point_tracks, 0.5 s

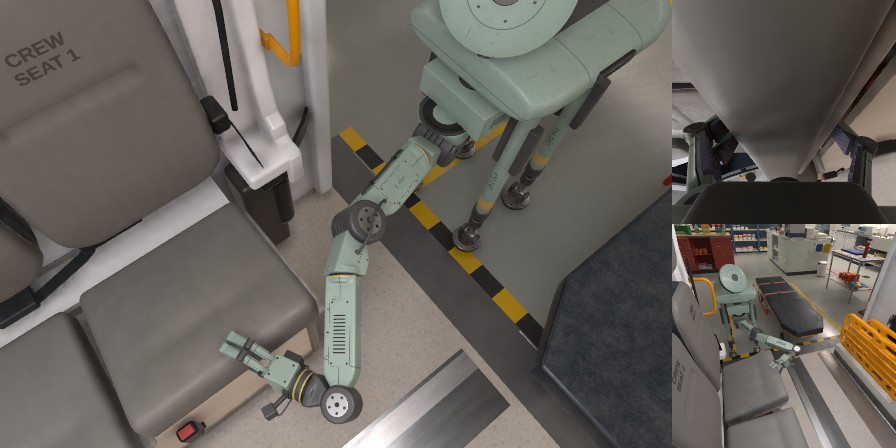R -206 268 996, -88 -30 36, 13 58 80, 103. Camera 1524, -1 -44 -90
0: (284.8, 375.8, 0.953)
1: (226.4, 340.6, 0.947)
2: (244.3, 362.4, 1.046)

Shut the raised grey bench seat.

0: (292.0, 386.4, 1.006)
1: (237.6, 354.7, 0.986)
2: (248.9, 366.9, 1.087)
